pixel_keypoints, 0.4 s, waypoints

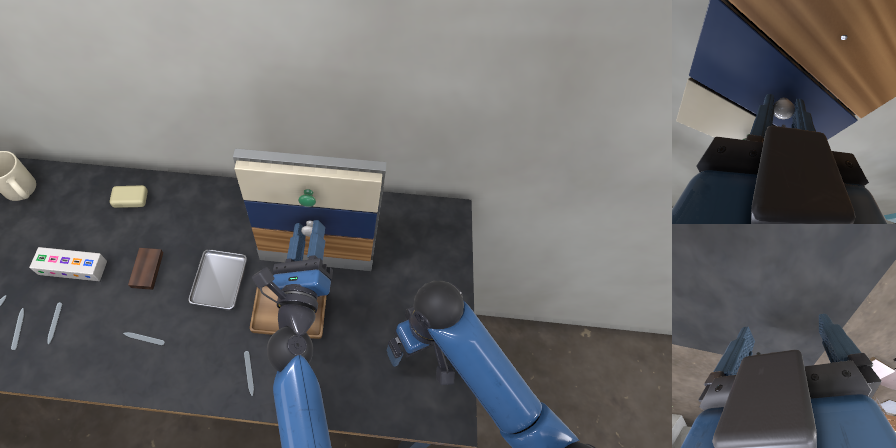R 156 234 979, 0 49 87, 92 -35 20, 94. L -49 12 944, 11 -86 49, -88 14 45, 29. Camera 1039, 0 -49 -87

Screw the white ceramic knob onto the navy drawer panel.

R590651500 L463599500461503481483513518
